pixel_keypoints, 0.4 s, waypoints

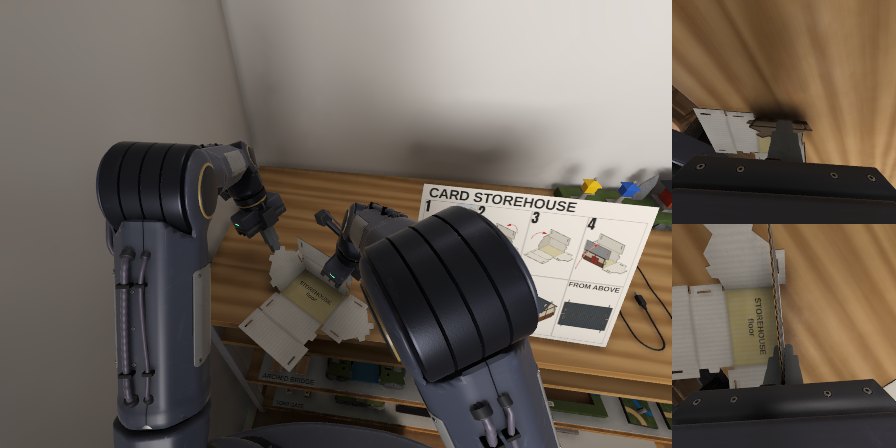R 4 119 706, -21 52 83, 62 -59 53, 2. L -144 55 742, 27 80 53, 61 -57 55, 0. Base. Camera 653, 0 -69 -72

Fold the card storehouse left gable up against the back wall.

R514543502499581504503574499 L428478503456538487450546487 B500500500
